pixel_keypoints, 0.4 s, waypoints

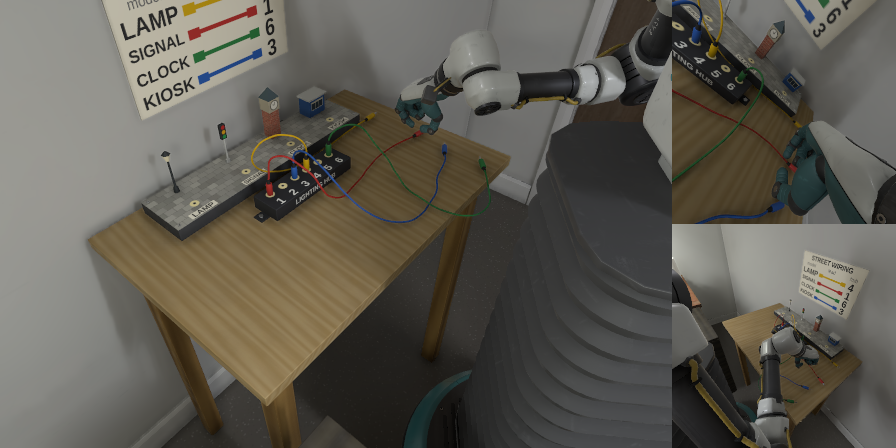R 172 -197 1019, 11 65 75, -72 -47 51, 6, tips 17 32 106, 18 62 108, 6 43 74, -10 40 66, -21 39 60. Base. Camera 633, -1 -73 -69

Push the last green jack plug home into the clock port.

R582283503586361502577354502t500500500i500501499m500500499r500500500l500500500 B499479482
